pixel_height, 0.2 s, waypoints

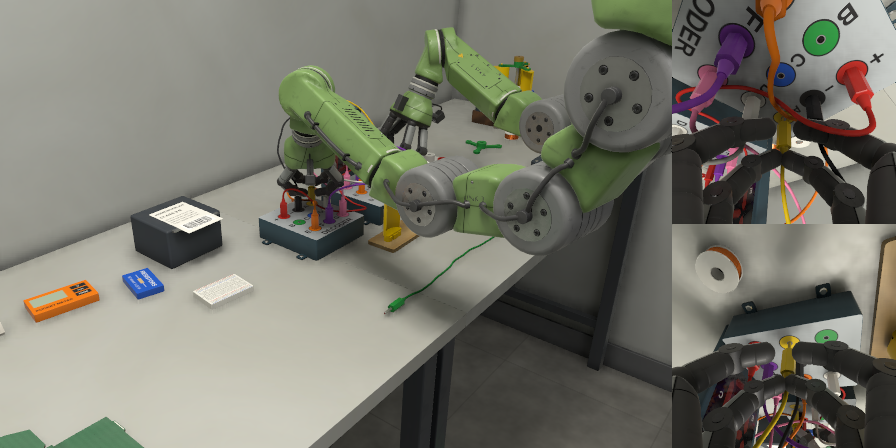R 120 474 1302, -39 90 -19, 56 7 -82, 12, tips 18 -14 131, 18 14 130, -18 6 143, -18 -5 142. L -48 477 1149, 0 87 49, -100 1 -2, 12, tips 18 14 131, 18 -14 130, -18 -8 145, -18 5 143. Base. Camera 560, 0 43 90, 100 0 0

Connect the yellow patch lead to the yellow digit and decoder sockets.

R390160084500500500500t500500499i500500500m500486493r500510496 L310188082500500500501t500501499i500500500m500513494r500494498 B500500500
